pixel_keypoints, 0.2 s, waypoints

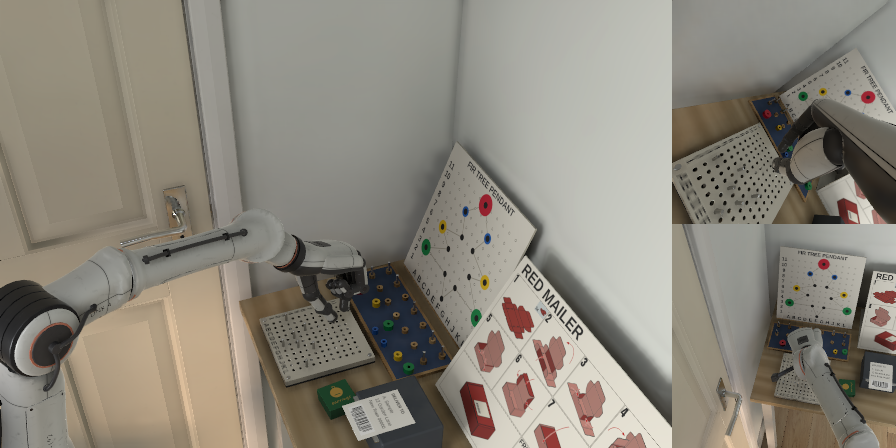R 3 159 1587, 23 83 51, 69 -51 51, 2, tips 21 49 177, 23 84 178, 9 62 103, -14 57 91, -31 55 83. Base. Camera 1169, -2 -79 -61

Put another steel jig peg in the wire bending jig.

R507528519516607519525596520t500501500i500500500m500500502r500500501l500500500 B500500500
